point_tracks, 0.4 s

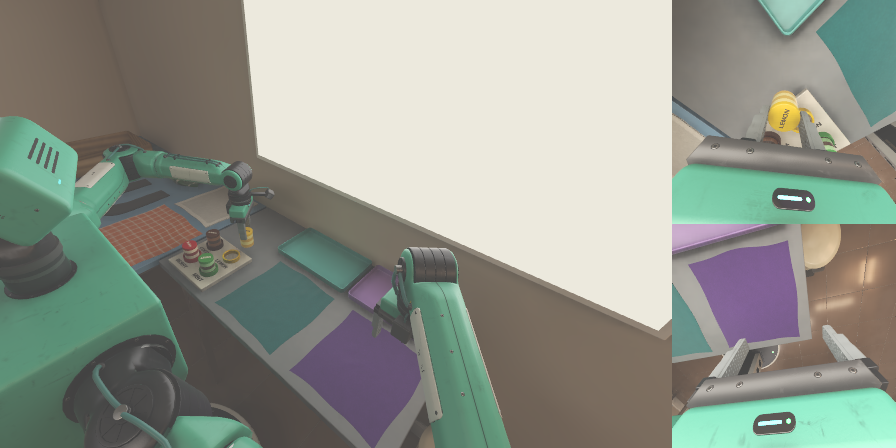R 129 242 590, -6 82 57, 76 41 -51, 110. L -306 25 1025, -5 81 59, -2 59 -81, 43. Base. Camera 725, 5 -82 -57
0: (414.3, 307.0, 0.521)
1: (374.0, 328.1, 0.623)
2: (432.3, 369.5, 0.557)
10: (239.9, 200.2, 0.955)
11: (242.1, 236.3, 1.000)
12: (246.9, 225.0, 1.051)
base: (0.000, 0.000, 0.000)

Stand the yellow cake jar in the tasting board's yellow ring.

0: (414.6, 306.5, 0.521)
1: (374.2, 327.7, 0.623)
2: (432.6, 369.0, 0.557)
10: (221.8, 210.5, 0.925)
11: (225.0, 246.8, 0.971)
12: (230.3, 235.8, 1.018)
